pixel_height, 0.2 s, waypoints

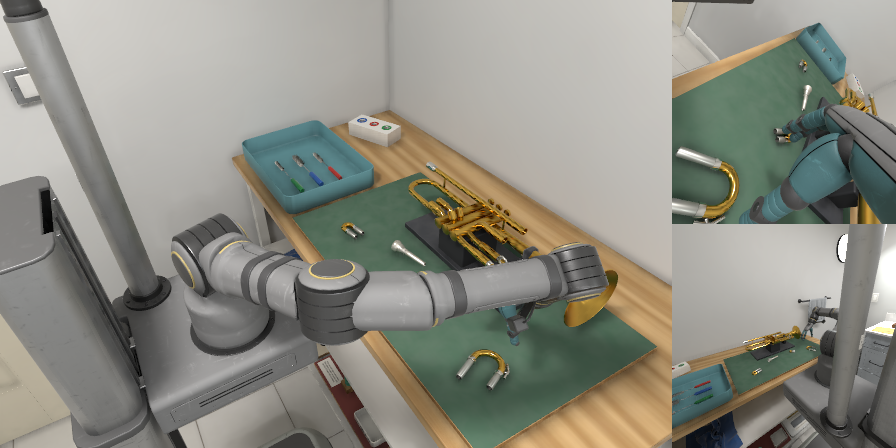R 213 637 553, 0 100 1, -46 -1 89, 81, tips 12 -10 103, 20 88 105, 6 88 105. Base. Camera 747, -5 60 80, 100 8 0

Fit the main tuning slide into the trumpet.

R487346070499453500500t500500500i500500500m500500500 B500499499
